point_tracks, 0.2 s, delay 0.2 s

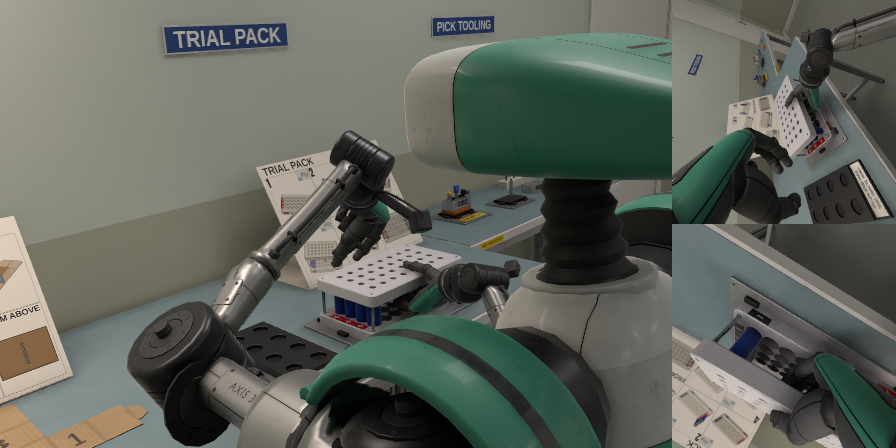R 138 94 1250, -54 -44 72, -11 88 46, 11, tips 15 33 124, 21 62 126, 5 56 126, -13 55 122, -29 63 110. L 16 47 982, -43 74 52, -53 26 -80, 32, tips 15 -24 124, 24 -71 126, 6 -70 125, -10 -41 66, -21 -39 60. Base. Camera 529, -6 -96 -27
0: (447.5, 304.7, 1.164)
1: (407.6, 264.9, 1.243)
2: (404.9, 278.5, 1.257)
3: (0.015, 0.033, 0.124)
4: (0.021, 0.062, 0.126)
5: (0.005, 0.056, 0.126)
6: (-0.013, 0.055, 0.122)
7: (-0.029, 0.063, 0.110)
10: (382.4, 193.5, 0.919)
11: (336.7, 258.9, 0.961)
12: (354.5, 248.7, 1.002)
13: (0.015, -0.024, 0.124)
14: (0.024, -0.071, 0.126)
15: (0.006, -0.070, 0.125)
16: (-0.010, -0.041, 0.066)
17: (-0.021, -0.039, 0.060)
base: (0.000, 0.000, 0.000)

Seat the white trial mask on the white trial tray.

0: (448.8, 301.0, 1.159)
1: (407.7, 263.9, 1.241)
2: (405.7, 279.1, 1.255)
3: (0.016, 0.031, 0.124)
4: (0.021, 0.064, 0.126)
5: (0.005, 0.058, 0.126)
6: (-0.013, 0.057, 0.122)
7: (-0.029, 0.065, 0.110)
10: (382.7, 193.2, 0.918)
11: (336.9, 258.7, 0.959)
12: (354.8, 248.4, 1.001)
